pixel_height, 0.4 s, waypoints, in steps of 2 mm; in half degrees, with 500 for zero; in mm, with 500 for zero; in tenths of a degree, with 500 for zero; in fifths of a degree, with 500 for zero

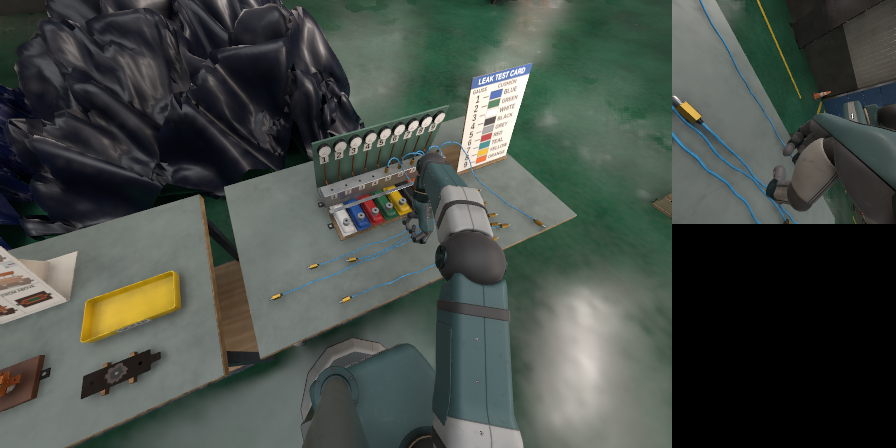R 246 679 351, -39 92 -7, 36 9 -93, 9, tips 18 30 107, 18 64 108, 6 43 74. Base. Head 70 60. Camera 1565, 0 87 50, 100 0 0

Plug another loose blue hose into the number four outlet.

R407233443500500500500t500500500i500500500m500500500 B386499517
